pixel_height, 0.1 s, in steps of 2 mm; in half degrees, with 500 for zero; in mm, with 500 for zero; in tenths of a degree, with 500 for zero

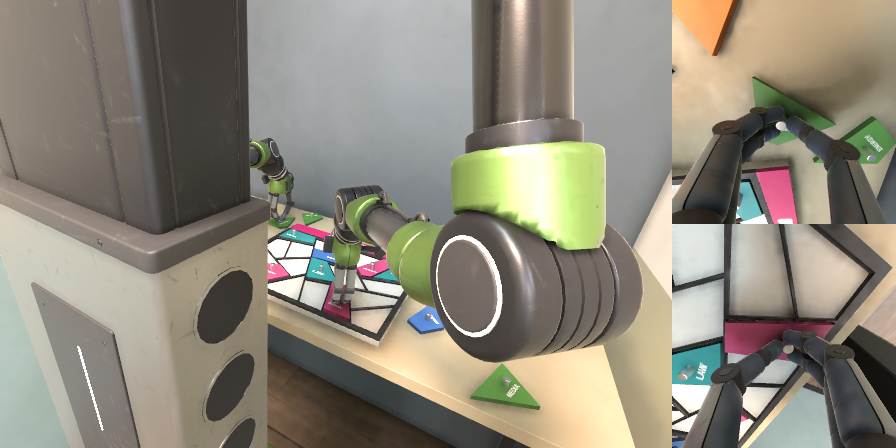R 43 420 593, -3 100 -2, 11 -2 -99, 0, tips 0 -9 145, 12 7 147, -12 9 147. L -151 440 1043, 0 100 0, 66 0 75, 3, tips 0 11 145, 12 -8 147, -12 -11 147. Base. Camera 1267, 3 40 92, 100 -8 0

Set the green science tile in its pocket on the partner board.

R338294422t500504499i500498499m500496499 L280216413500500500497t500499500i500501500m500501500 B500500500
